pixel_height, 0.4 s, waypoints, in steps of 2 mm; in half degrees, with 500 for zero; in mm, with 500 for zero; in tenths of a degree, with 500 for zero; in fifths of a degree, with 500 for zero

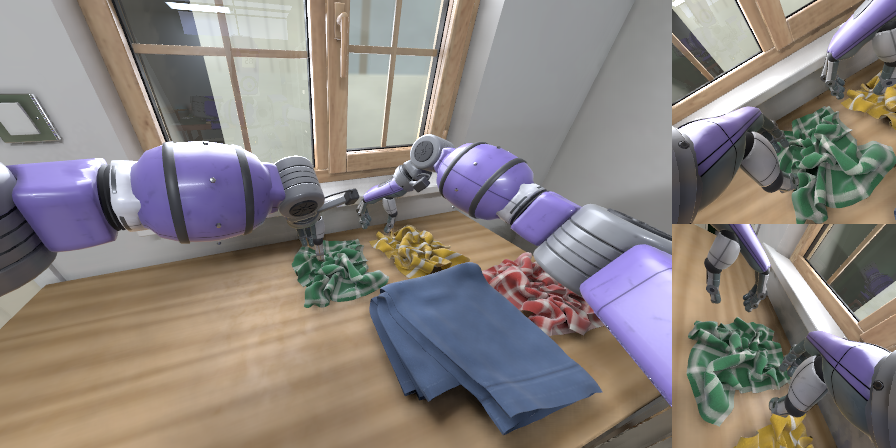R 107 316 507, 3 100 1, -88 2 47, 43, tips 15 18 124, 21 75 126, 4 76 125, -13 77 121. L -42 318 415, 14 99 2, 25 -1 -97, 43, tips 15 -18 125, 21 -76 126, 4 -76 126, -13 -76 121. Base. Head -11 32. Camera 1247, 0 52 85, 100 0 0

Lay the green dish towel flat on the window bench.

R376240453499467504497t500502501i500498500m500498500r500498500 L311260452502525509498t500499500i500502500m500501500r500501500 B500500500
